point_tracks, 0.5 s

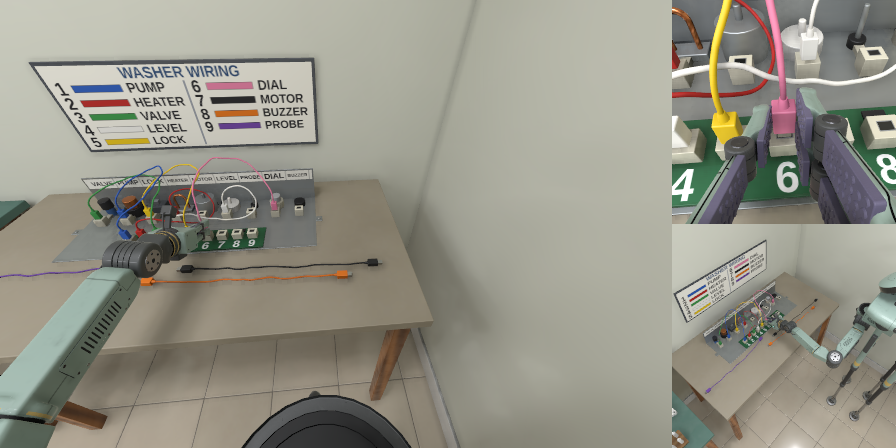R -390 12 717, -2 -22 97, 100 1 3, 17. Base. Head -5 42. Camera 552, 0 -74 -67
0: (173.3, 239.2, 0.600)
1: (192.1, 227.2, 0.716)
2: (205.2, 227.3, 0.717)
base: (0.000, 0.000, 0.000)
head: (-0.087, 0.732)

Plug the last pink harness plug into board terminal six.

0: (174.4, 241.4, 0.605)
1: (195.9, 229.5, 0.722)
2: (202.9, 229.5, 0.722)
head: (-0.089, 0.732)
